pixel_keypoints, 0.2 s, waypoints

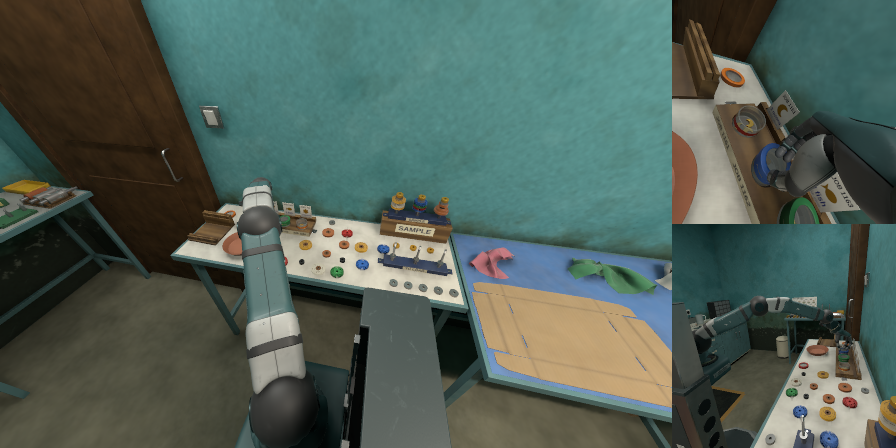R -325 -44 1051, 0 77 64, -29 -62 73, 20, tips 14 27 123, 20 60 123, 4 65 124. Base. Head -79 39. Camera 1497, 0 -77 -63

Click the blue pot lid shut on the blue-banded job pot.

R424454506430489511429484501t502506499i500502501m500500500 B500500500 E500500
